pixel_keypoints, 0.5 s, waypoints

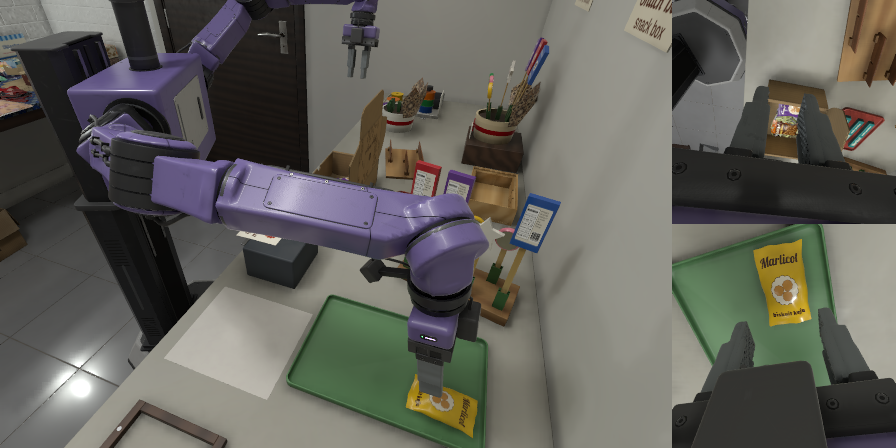R 136 187 476, 14 83 54, -42 54 -73, 60. L 62 -441 1038, -9 89 44, 94 22 -26, 28. Base. Camera 523, 2 -80 -60

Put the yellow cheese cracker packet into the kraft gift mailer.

R605674577609721562598796568 L525205500 B500500500
